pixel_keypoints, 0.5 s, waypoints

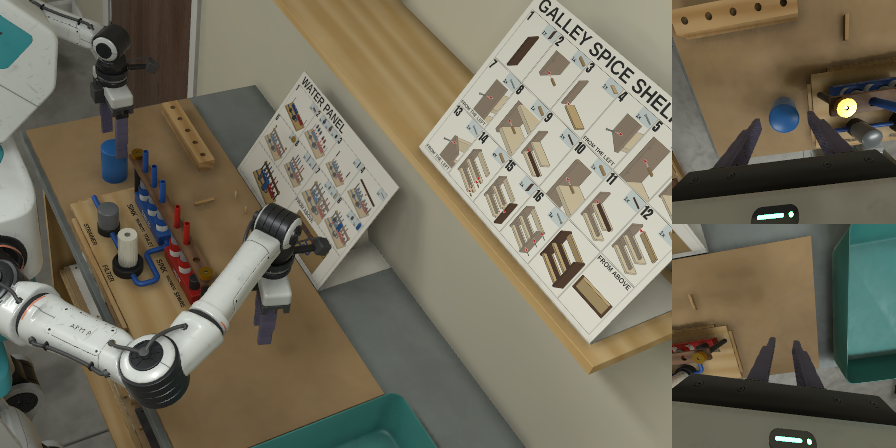R -131 187 1582, -15 71 69, 21 70 -68, 32. L -501 -190 2002, -15 71 69, 48 66 -57, 86. Base. Camera 1452, 15 -70 -69

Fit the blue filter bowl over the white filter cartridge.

R433588500 L279330513 B500500500
